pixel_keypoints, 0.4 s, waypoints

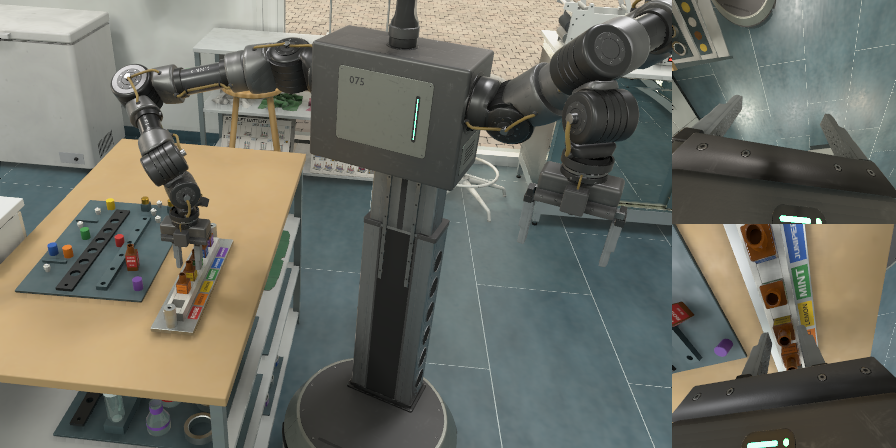R -364 97 1545, -5 85 52, 99 9 -6, 37. L 345 33 948, -5 85 52, 89 28 -37, 110. Base. Camera 990, 4 -85 -52

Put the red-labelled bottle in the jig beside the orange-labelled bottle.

R331471499325533498347534500 L744426500
